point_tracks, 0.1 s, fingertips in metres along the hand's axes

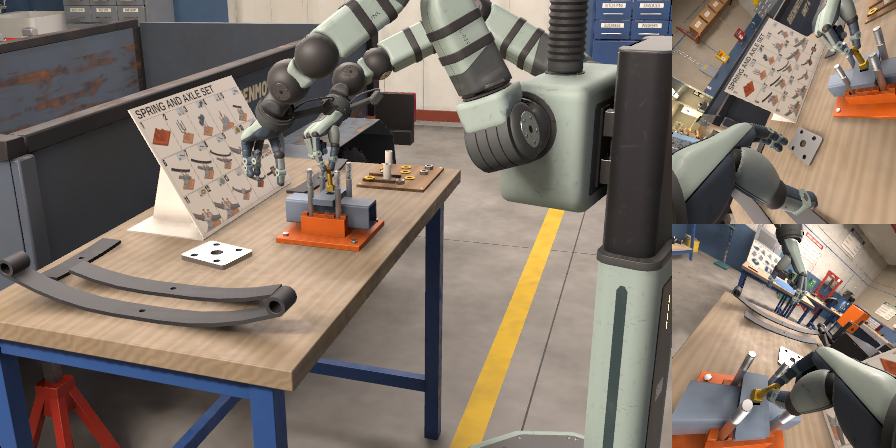R -18 -118 1647, 14 99 4, -79 14 -59, 0, tips 13 32 104, 13 49 105, 6 37 55, -9 35 49. L -121 -86 1419, 3 94 34, 64 24 -73, 67, tips 13 0 104, 19 -79 105, 6 -79 105, -8 -34 55. Base. Camera 1388, -3 -94 -34
0: (318.0, 106.2, 1.642)
1: (330.3, 164.6, 1.653)
2: (322.4, 165.5, 1.641)
3 thumb: (0.013, 0.032, 0.104)
4 index: (0.013, 0.049, 0.105)
5 middle: (0.006, 0.037, 0.055)
6 ring: (-0.009, 0.035, 0.049)
10: (261.9, 106.0, 1.379)
11: (280.5, 179.0, 1.387)
12: (252.0, 169.2, 1.451)
13 thumb: (0.013, 0.000, 0.104)
14 index: (0.019, -0.079, 0.105)
15 middle: (0.006, -0.079, 0.105)
16 ring: (-0.008, -0.034, 0.055)
base: (0.000, 0.000, 0.000)

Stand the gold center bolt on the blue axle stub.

0: (317.9, 107.6, 1.642)
1: (330.3, 166.0, 1.653)
2: (322.4, 166.9, 1.642)
3 thumb: (0.014, 0.038, 0.102)
4 index: (0.014, 0.043, 0.104)
5 middle: (0.005, 0.037, 0.055)
10: (262.0, 106.0, 1.379)
11: (280.5, 178.9, 1.387)
12: (252.0, 169.2, 1.451)
13 thumb: (0.013, 0.001, 0.104)
